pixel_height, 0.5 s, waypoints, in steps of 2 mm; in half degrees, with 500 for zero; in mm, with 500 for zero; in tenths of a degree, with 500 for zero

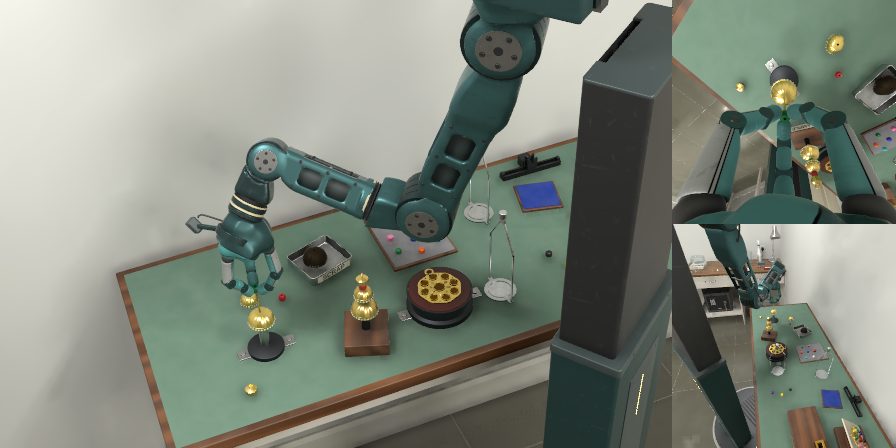R -236 1200 1253, 0 100 0, 75 0 67, 9, tips 0 -12 152, 11 7 152, -12 7 152. Base. Camera 2179, -5 65 76, 100 8 0

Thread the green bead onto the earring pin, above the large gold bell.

R255295478500500500491t500505498i494496497m506496497 B500500500
